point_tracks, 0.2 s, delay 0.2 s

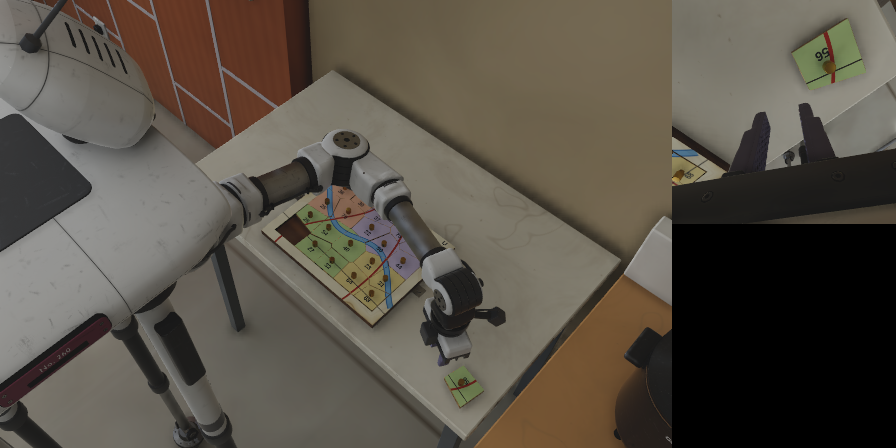R 198 243 1257, -1 59 81, 28 78 -56, 30. Base. Camera 1223, -1 -59 -81
0: (447.8, 320.7, 1.160)
1: (434.0, 338.6, 1.271)
2: (443.6, 362.0, 1.242)
base: (0.000, 0.000, 0.000)

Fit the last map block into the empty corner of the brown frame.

0: (471.0, 346.1, 1.146)
1: (455.0, 362.1, 1.257)
2: (467.1, 385.7, 1.229)
